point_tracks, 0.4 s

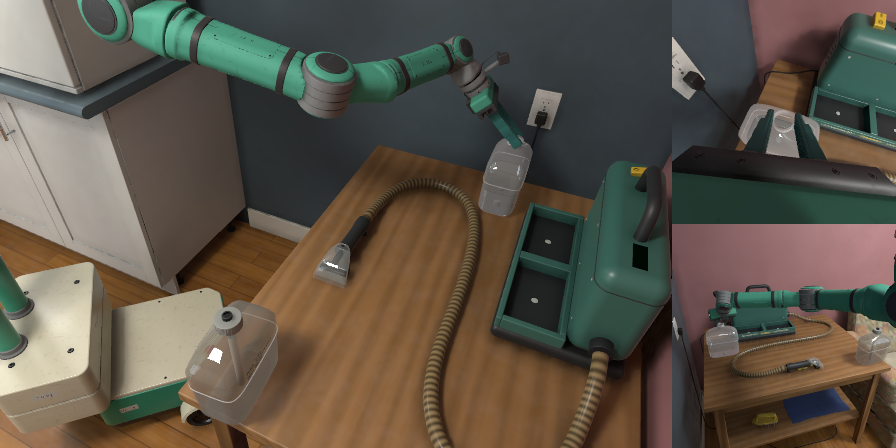R 465 -221 1244, 67 67 32, -28 62 -73, 37. Camera 1535, 1 -76 -65
0: (488.8, 102.1, 1.205)
1: (515.1, 131.8, 1.265)
2: (515.0, 142.8, 1.223)

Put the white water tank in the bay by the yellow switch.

0: (493.6, 79.0, 1.165)
1: (520.9, 111.4, 1.220)
2: (520.9, 120.1, 1.185)
